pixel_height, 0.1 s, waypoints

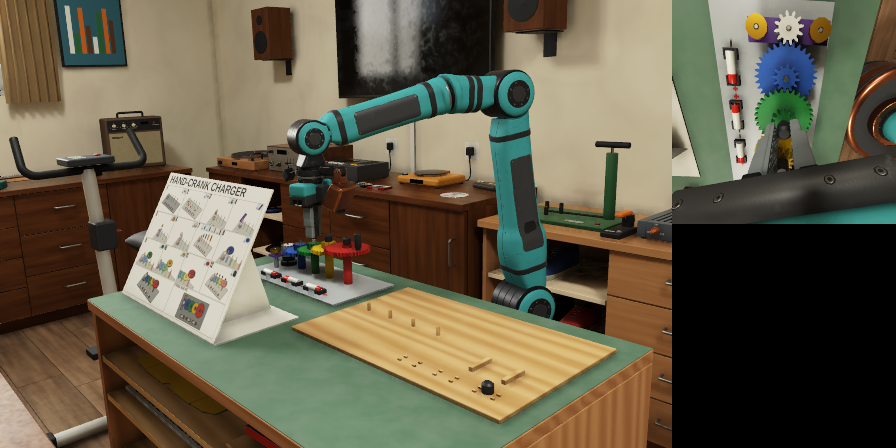R -68 336 1446, 0 100 -1, 56 0 83, 17. Camera 446, -1 22 98, 100 4 0

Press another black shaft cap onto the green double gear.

R313235101501501500483
